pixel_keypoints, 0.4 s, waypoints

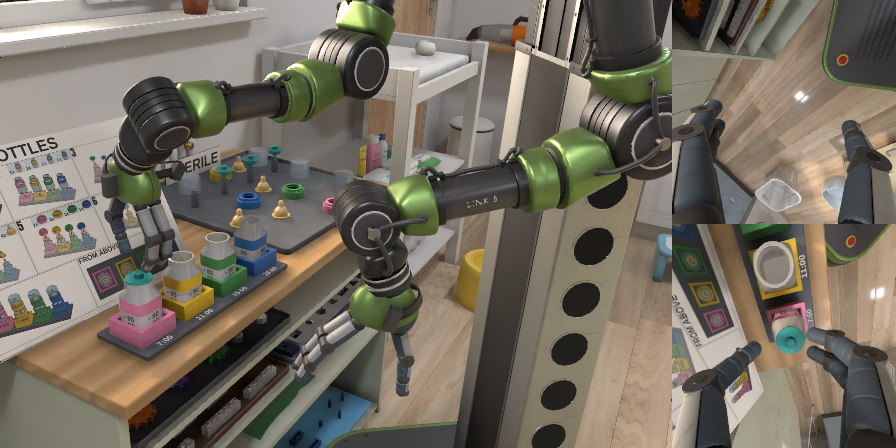R -293 43 965, -5 91 41, 78 29 -55, 50, tips 0 -34 145, 12 33 146, -12 33 146. L 24 205 872, -34 87 34, 92 25 29, 126, tips 0 75 145, 12 -74 147, -12 -74 147. Base. Camera 592, 5 -91 -41

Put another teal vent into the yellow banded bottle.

R331369652322461645348480645t500498500i500502500m500502500 L550614501565739501466709501 B500500500
